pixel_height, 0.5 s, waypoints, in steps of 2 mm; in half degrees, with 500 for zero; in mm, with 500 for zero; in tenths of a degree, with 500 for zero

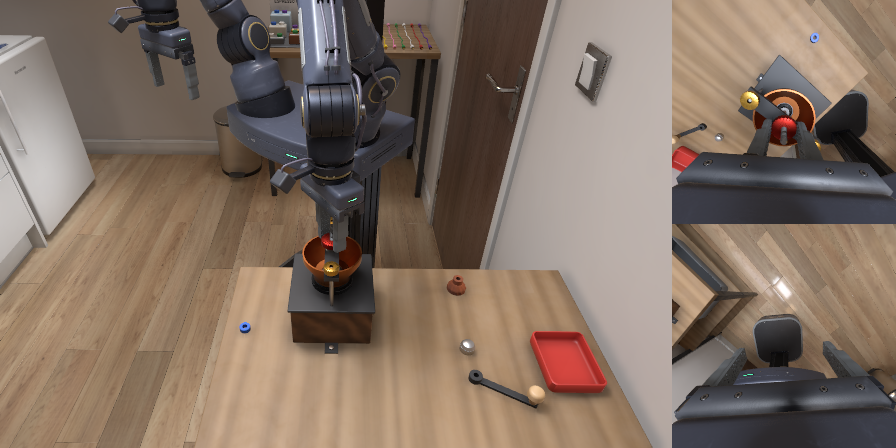R -341 372 971, 0 100 0, -79 0 61, 110. L -6 490 608, 1 100 0, -56 0 83, 35. Base. Camera 1500, 0 61 80, 100 0 0

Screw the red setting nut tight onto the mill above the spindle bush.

R175085564 L331236505501637501492 B500500500
